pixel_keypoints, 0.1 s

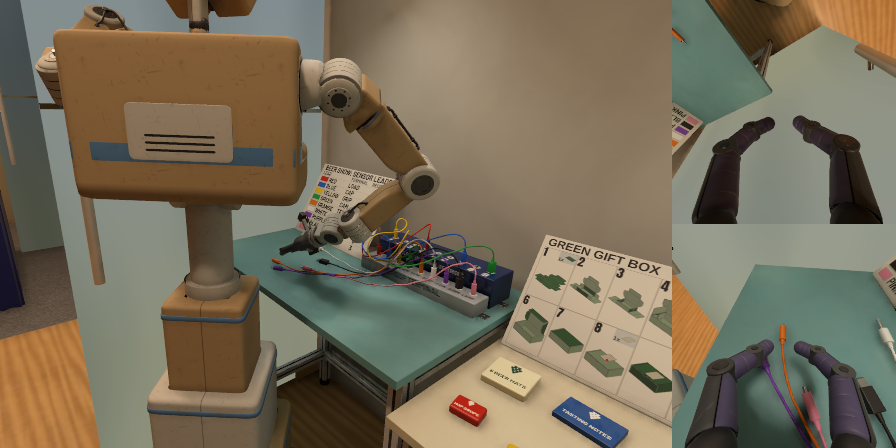R -149 85 1242, -62 30 73, 72 -17 68, 23, tips 0 -20 146, 0 19 147. L -471 -153 1196, -12 80 59, -97 4 -24, 20, tips 0 18 146, 0 -18 147. Base. Camera 1352, 3 -96 -29

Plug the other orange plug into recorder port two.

R471527504445545505455540504 L340369500336424499354423501t500501500i500500499 B500500500
